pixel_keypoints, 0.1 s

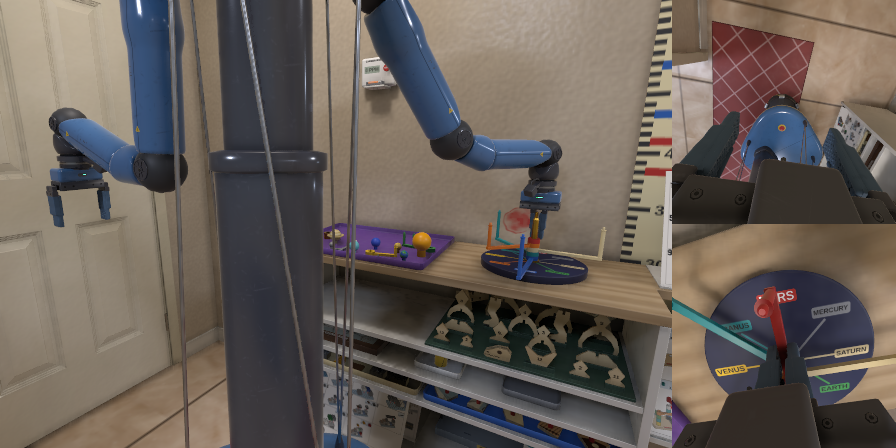R 566 29 1044, 1 98 21, 81 12 -57, 9. L -624 -15 913, -2 97 23, 52 -18 83, 94. Base. Camera 339, -1 -98 -21

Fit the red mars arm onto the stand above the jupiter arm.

R703452500691513503707516496 L241417500272484500222496500 B500500500
